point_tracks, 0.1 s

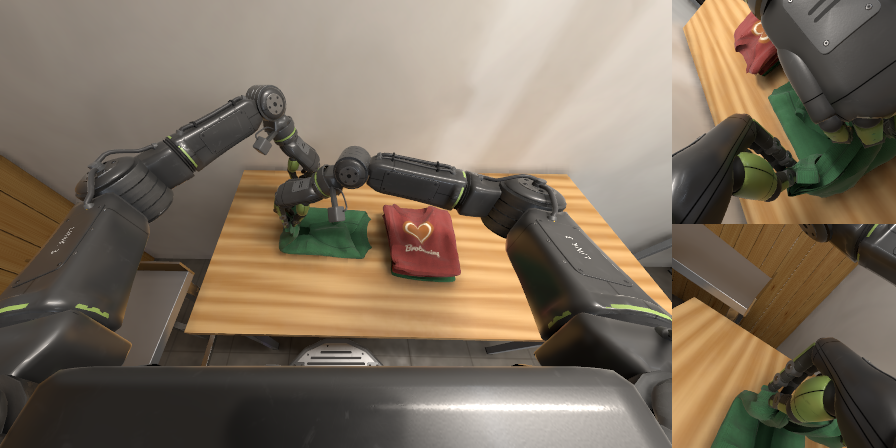R -115 -8 560, -23 56 80, -97 -19 -15, 0, tips 17 38 126, 26 52 126, 5 53 127, -13 47 122, -28 49 110. L -103 -113 634, -29 53 80, -95 -22 -20, 0, tips 15 -39 125, 22 -51 126, 5 -50 126, -13 -47 122, -28 -49 110. Base. Head 0 55. Camera 598, 0 -57 -82
0: (292.9, 187.0, 0.465)
1: (292.9, 220.7, 0.562)
2: (284.9, 219.2, 0.559)
3: (0.017, 0.038, 0.126)
4: (0.026, 0.052, 0.126)
5: (0.005, 0.053, 0.127)
6: (-0.013, 0.047, 0.122)
7: (-0.028, 0.049, 0.110)
10: (306.4, 149.6, 0.538)
11: (295.0, 182.2, 0.632)
12: (301.9, 184.1, 0.636)
13: (0.015, -0.039, 0.125)
14: (0.022, -0.051, 0.126)
15: (0.005, -0.050, 0.126)
16: (-0.013, -0.047, 0.122)
17: (-0.028, -0.049, 0.110)
base: (0.000, 0.000, 0.000)
head: (0.001, 0.960)

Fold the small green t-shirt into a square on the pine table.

0: (292.8, 187.1, 0.465)
1: (292.7, 220.8, 0.561)
2: (284.7, 219.2, 0.558)
3: (0.019, 0.072, 0.110)
4: (0.019, 0.035, 0.118)
5: (0.005, 0.042, 0.121)
10: (306.3, 149.6, 0.539)
11: (294.8, 182.2, 0.632)
12: (301.8, 184.1, 0.636)
13: (0.019, -0.070, 0.110)
14: (0.019, -0.034, 0.118)
15: (0.005, -0.040, 0.121)
16: (-0.013, -0.048, 0.122)
base: (-0.003, -0.039, 0.001)
